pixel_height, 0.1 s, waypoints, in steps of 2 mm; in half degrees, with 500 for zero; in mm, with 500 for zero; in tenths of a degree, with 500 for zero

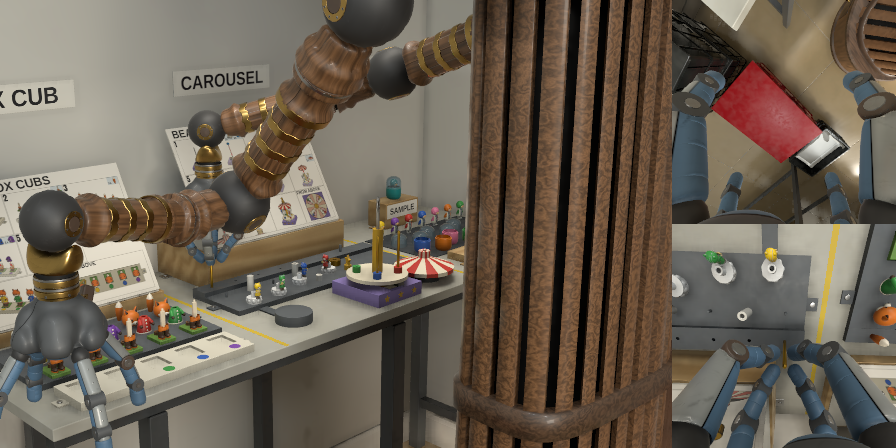R -276 590 1975, 0 100 1, -100 0 -3, 22, tips 0 -21 179, 20 0 179, 0 21 179, -21 0 179. L -373 588 1177, 0 100 0, 76 0 65, 195, tips 0 110 179, 110 0 179, 0 -110 179, -110 0 179. Base. Camera 1487, 0 25 97, 100 0 0

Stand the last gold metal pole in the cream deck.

R210254449500500500489t500505500i495500500m500494500r506500500 L066416450500500500500 B500500500
